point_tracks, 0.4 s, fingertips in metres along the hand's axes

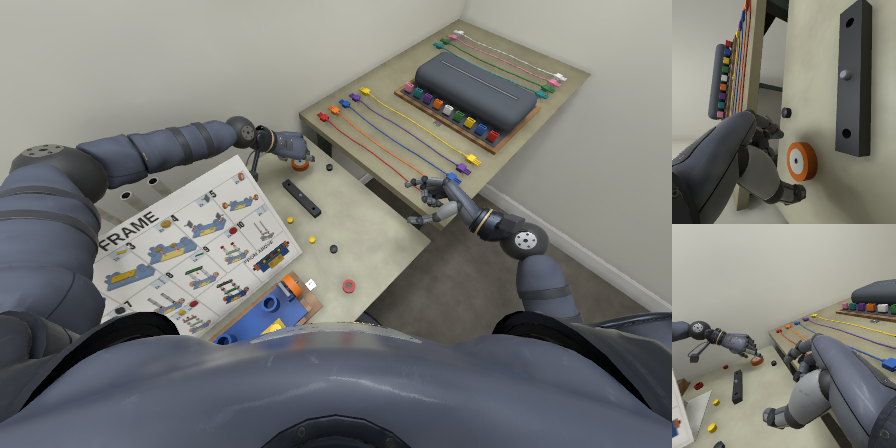R 177 -52 540, -87 10 49, 0 -98 20, 47, tips 15 4 124, 15 89 126, 6 43 74, -10 41 66, -22 39 60. L -121 -209 745, 2 -5 100, -100 -3 2, 49, tips 15 -3 125, 15 -91 125, 6 -44 74, -10 -40 66, -22 -39 60. Base. Head 0 63. Camera 611, 0 -45 -89
0: (469.9, 192.0, 0.481)
1: (411.6, 214.5, 0.533)
2: (409.7, 186.8, 0.546)
3 thumb: (0.015, 0.004, 0.124)
4 index: (0.015, 0.089, 0.126)
5 middle: (0.006, 0.043, 0.074)
6 ring: (-0.010, 0.041, 0.066)
7 little: (-0.022, 0.039, 0.060)
10: (289.6, 147.9, 0.625)
11: (286.8, 157.8, 0.746)
12: (308.3, 158.4, 0.744)
13 thumb: (0.015, -0.003, 0.125)
14 index: (0.015, -0.091, 0.125)
15 middle: (0.006, -0.044, 0.074)
16 ring: (-0.010, -0.040, 0.066)
17 little: (-0.022, -0.039, 0.060)
base: (0.000, 0.000, 0.000)
head: (-0.001, 1.100)

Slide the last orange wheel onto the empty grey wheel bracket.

0: (469.8, 191.9, 0.481)
1: (411.6, 214.4, 0.533)
2: (409.7, 186.8, 0.547)
3 thumb: (0.014, 0.004, 0.124)
4 index: (0.015, 0.090, 0.125)
5 middle: (0.006, 0.044, 0.075)
7 little: (-0.021, 0.039, 0.060)
10: (291.4, 152.6, 0.654)
11: (288.3, 161.4, 0.774)
12: (309.1, 162.0, 0.773)
14 index: (0.015, -0.091, 0.126)
17 little: (-0.021, -0.039, 0.060)
